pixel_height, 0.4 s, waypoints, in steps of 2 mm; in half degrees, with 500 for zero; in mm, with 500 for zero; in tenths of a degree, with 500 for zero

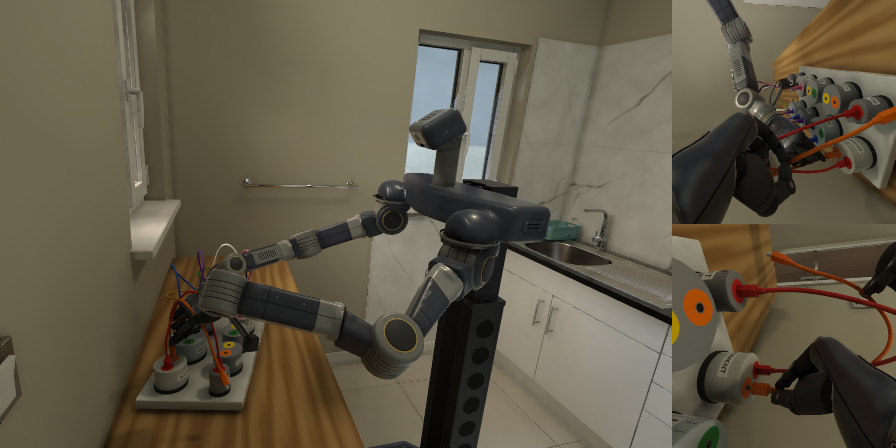R -370 543 825, -68 67 -30, 27 -15 -95, 0, tips 15 38 126, 16 54 126, 7 44 68, -10 41 61, -21 40 55. L -274 431 734, -72 64 25, -33 0 -95, 0, tips 18 -38 108, 19 -52 109, 7 -45 62, -10 -44 56, -22 -42 51. Base. Camera 1504, 2 26 97, 100 -6 0

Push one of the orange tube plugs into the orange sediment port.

R174344473500500500501t501514496i502489497r500500500l501500501 L197319537500500500500t502485490i503514490m500500500r501500500l500500500 B500500500
